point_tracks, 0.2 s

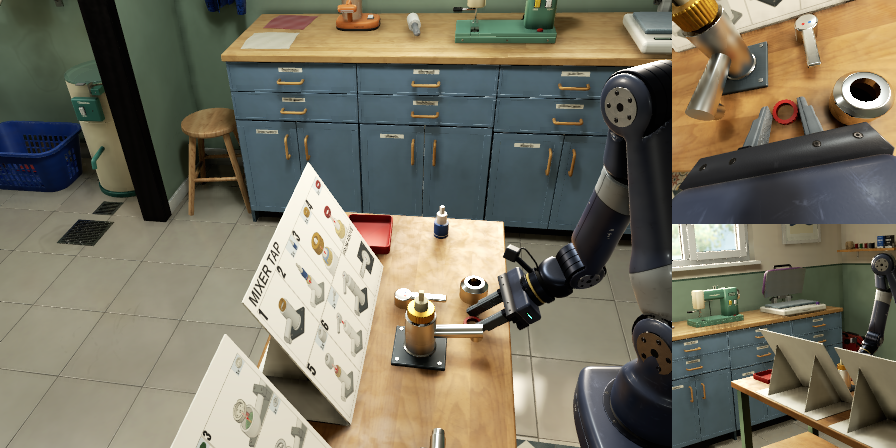R 274 188 1153, -74 51 43, 7 -58 81, 39. Camera 1649, -6 -82 -58
0: (528.8, 290.5, 1.101)
1: (476.5, 329.7, 1.129)
2: (472.8, 308.3, 1.177)

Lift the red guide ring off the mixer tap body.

0: (528.6, 290.4, 1.101)
1: (476.7, 331.4, 1.125)
2: (472.4, 306.6, 1.181)
